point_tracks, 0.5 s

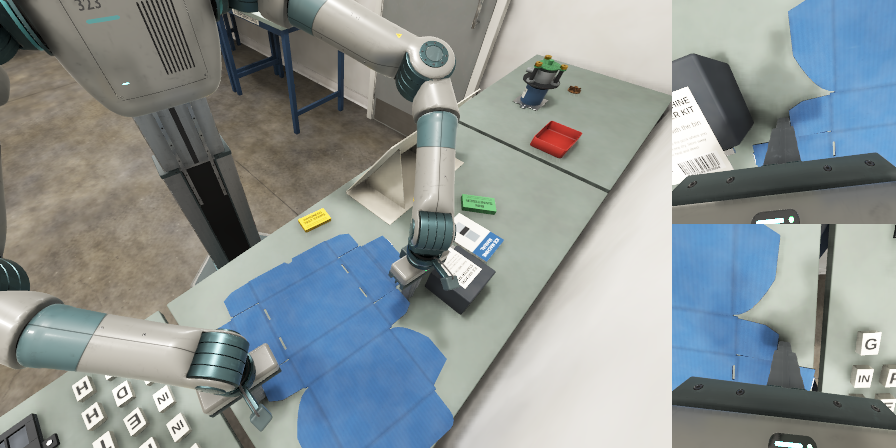R -163 354 628, 1 62 78, -83 44 -34, 0. L 182 174 768, 1 63 78, -83 43 -34, 0. Base. Camera 723, -1 -63 -78
0: (242.6, 380.4, 0.534)
1: (261.3, 389.6, 0.631)
2: (252.4, 395.6, 0.625)
10: (416.0, 267.3, 0.675)
11: (403.5, 293.3, 0.765)
12: (409.4, 289.3, 0.772)
base: (0.000, 0.000, 0.000)

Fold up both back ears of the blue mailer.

0: (249.6, 368.2, 0.516)
1: (267.7, 379.8, 0.613)
2: (258.7, 385.9, 0.606)
10: (411.4, 264.0, 0.642)
11: (398.9, 291.7, 0.732)
12: (405.1, 287.5, 0.739)
base: (0.000, 0.000, -0.001)
